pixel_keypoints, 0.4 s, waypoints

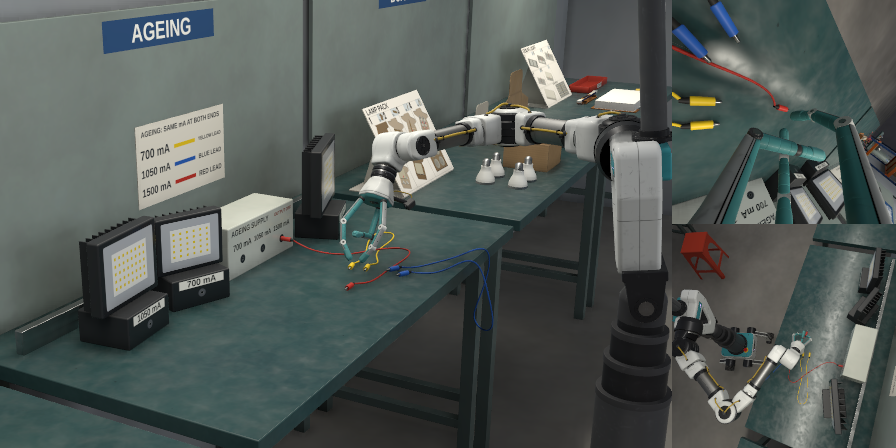R 51 80 2237, -29 91 -30, -35 -40 -85, 46, tips 0 53 154, 15 9 199, -16 9 200. Base. Camera 811, 1 -95 -30

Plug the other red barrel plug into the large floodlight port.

R531517501t500500501i500500500m499501499 B500500500
